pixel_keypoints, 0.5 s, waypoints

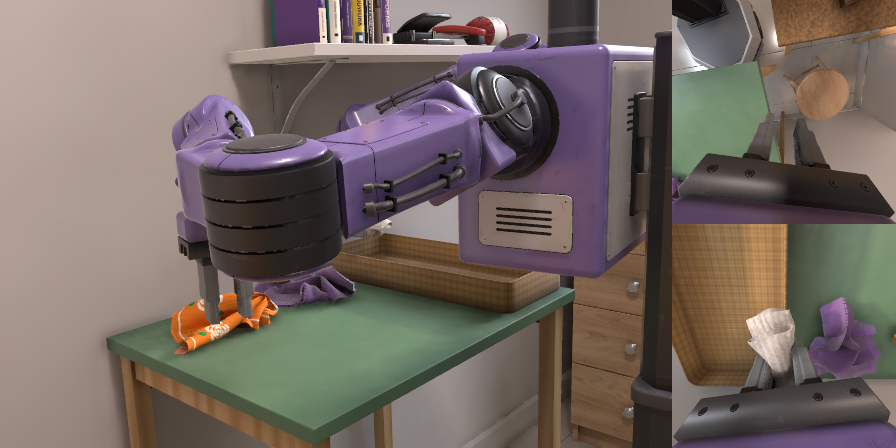R 56 12 1402, 5 98 19, -54 18 -82, 25. L -130 103 829, 5 98 20, -89 13 -43, 30. Base. Camera 1185, -5 -98 -20

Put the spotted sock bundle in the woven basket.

R528460561536538557524544565 L384480500
